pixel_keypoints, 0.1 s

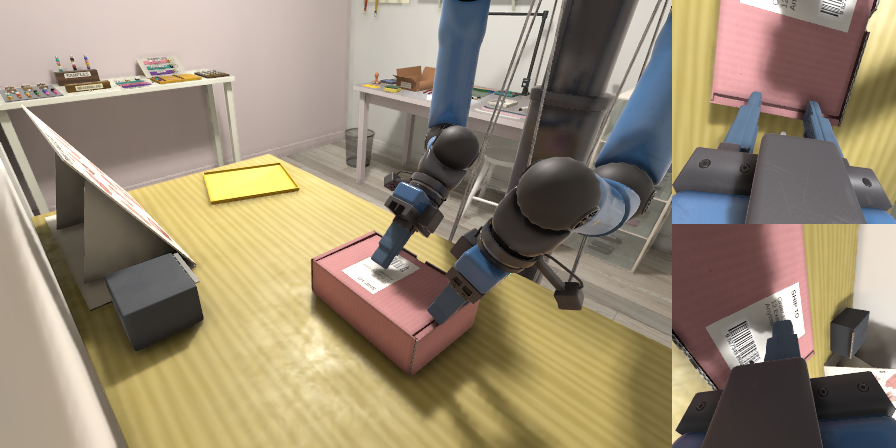R 77 58 628, -56 83 -3, -54 -39 -75, 0. L 168 115 546, -27 65 71, 75 -32 58, 50. Base. Camera 467, 2 -86 -51

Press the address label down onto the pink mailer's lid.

R579471500 L661545504628603505598636500 B500500500
